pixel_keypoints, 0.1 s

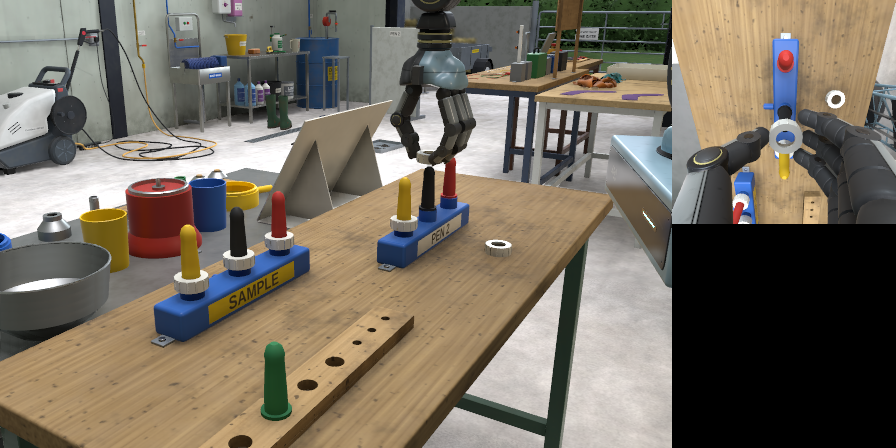R 170 -137 1189, 0 95 32, 82 18 -54, 41, tips 0 -31 176, 30 26 178, 0 33 178, -30 25 177. Base. Camera 425, 0 -95 -31

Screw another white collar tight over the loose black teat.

R595302507581399503603402510t500505499i500499500m500491498r500500500 B500500500
